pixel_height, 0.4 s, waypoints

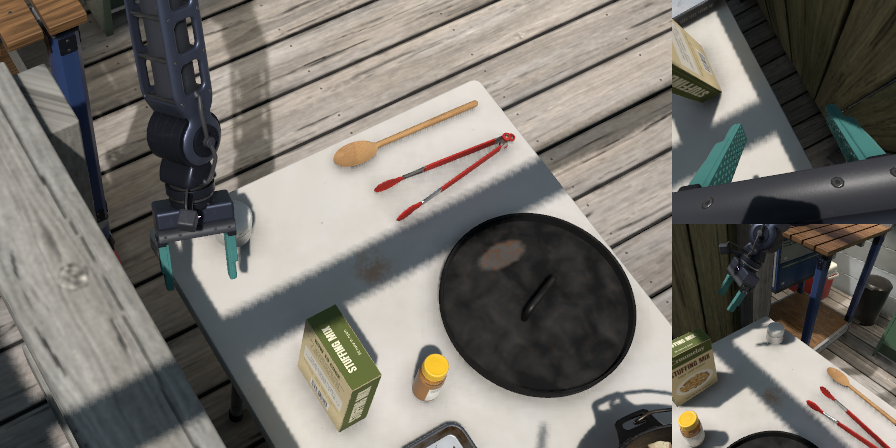R -50 1488 732, 13 82 -55, -97 -2 -26, 82. Camera 1642, 9 87 48, 99 -10 0

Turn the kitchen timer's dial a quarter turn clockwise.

R202215127498448500500
